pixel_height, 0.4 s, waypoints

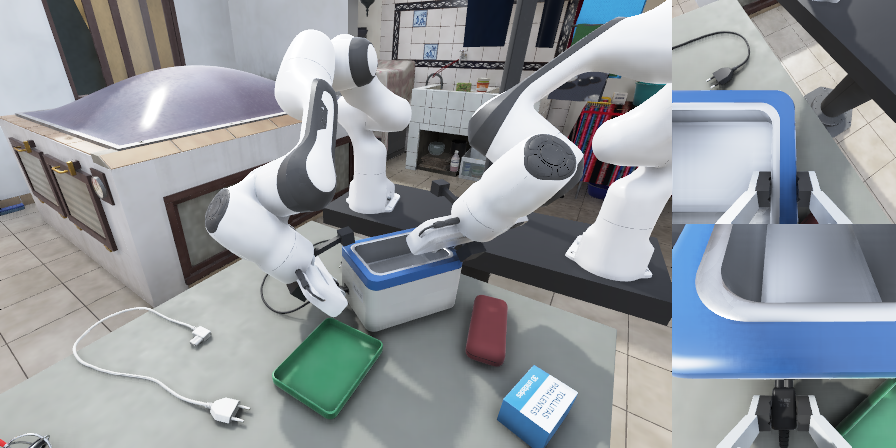R -5 428 547, 63 73 25, 37 -1 -93, 19. L 210 356 588, -22 80 55, 93 0 37, 20. Camera 475, 0 46 89, 100 1 0

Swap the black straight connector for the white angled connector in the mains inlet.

R322288047500501502481 L445243119500502500480
